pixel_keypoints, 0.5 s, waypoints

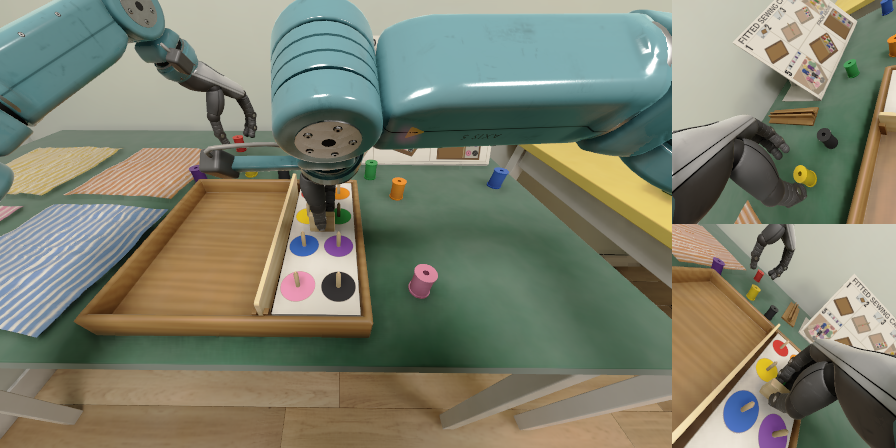R -22 -11 350, -1 73 68, 2 -68 73, 7, tips 15 34 124, 22 56 125, 4 56 125. L -212 -190 484, 0 74 67, -50 58 -64, 50, tips 15 -15 125, 21 -79 126, 4 -79 125. Base. Head 0 42. Camera 1069, 0 -74 -67

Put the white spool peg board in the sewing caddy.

R483389528485502529485490514t502518494i499489495m501494497 L382267498390375503413360494t500500500i500500500m500500500 B500500500
